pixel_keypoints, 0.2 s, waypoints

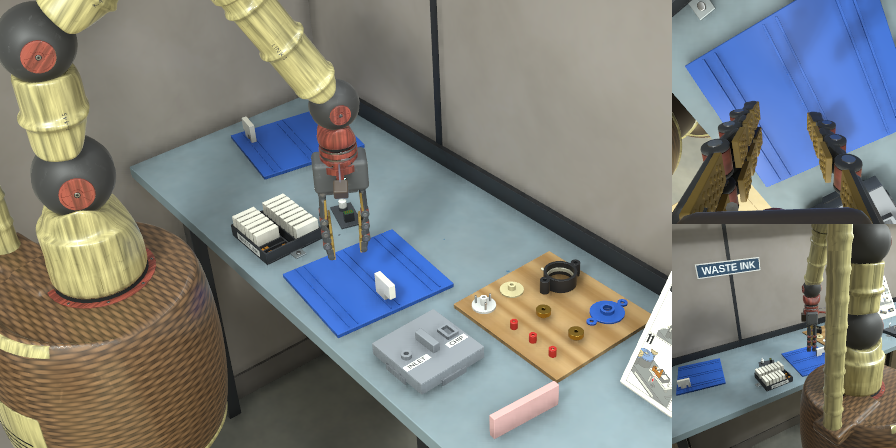R 19 32 1828, 8 81 58, 99 -11 1, 44. Base. Camera 1171, -9 -82 -57

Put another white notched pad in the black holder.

R530459483519552479553536488 B500500500
